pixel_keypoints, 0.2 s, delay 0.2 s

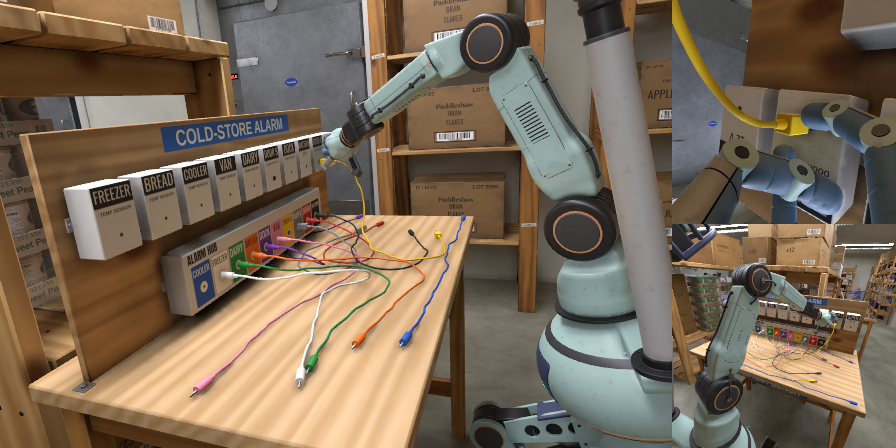R -19 -192 1304, -36 24 90, -93 -18 -32, 33, tips 0 28 102, 20 11 147, -19 11 146. Base. Camera 371, -8 -96 -26

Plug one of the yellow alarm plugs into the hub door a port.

R508370504502406501483397500t500500500i500500500m500501500
